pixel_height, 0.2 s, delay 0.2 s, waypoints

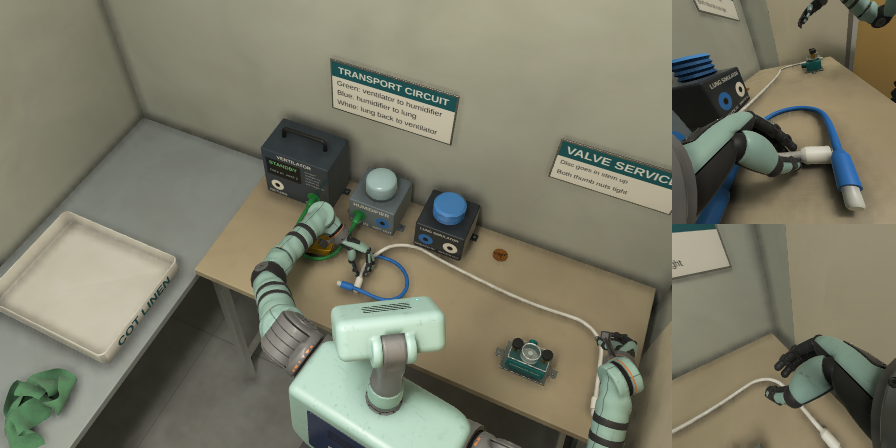R 600 1367 681, -26 66 71, 97 17 19, 23, tips 13 22 104, 20 57 106, 5 57 105. L 32 1549 995, 8 83 -55, -100 7 -4, 10, tips 13 -27 106, 21 -48 106, 5 -52 106. Base. Camera 1569, -2 80 60, 100 3 0

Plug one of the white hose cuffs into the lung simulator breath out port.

R605338202501500500499t500500500i500500500m500500500 L361271020500500500490t500494499i499509499m500510499 B500500499
